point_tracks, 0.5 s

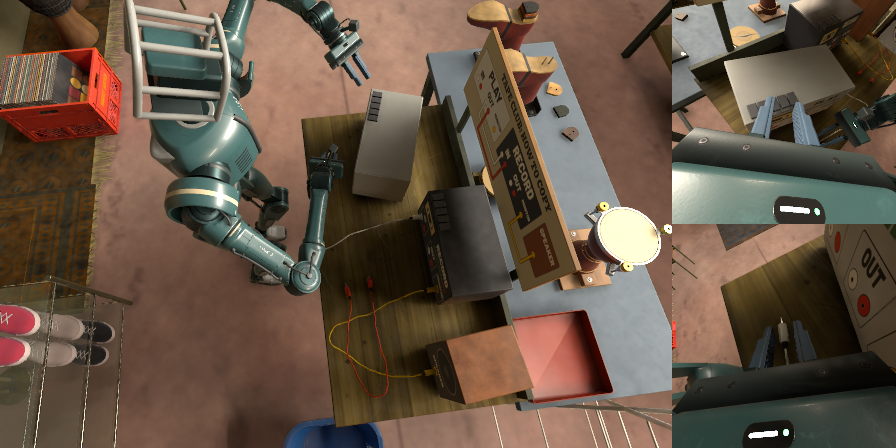R -20 -234 1335, 12 -53 84, 99 15 -5, 26. L 81 -443 1171, 60 72 35, -68 69 -25, 26. Base. Camera 1215, 0 -35 -94
0: (324.3, 169.6, 1.234)
1: (322.7, 154.4, 1.336)
2: (335.8, 156.3, 1.334)
10: (338.3, 42.4, 1.129)
11: (356.6, 81.9, 1.165)
12: (366.7, 72.9, 1.177)
base: (0.000, 0.000, 0.000)

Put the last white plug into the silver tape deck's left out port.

0: (323.7, 168.8, 1.246)
1: (322.1, 153.8, 1.348)
2: (335.1, 155.6, 1.346)
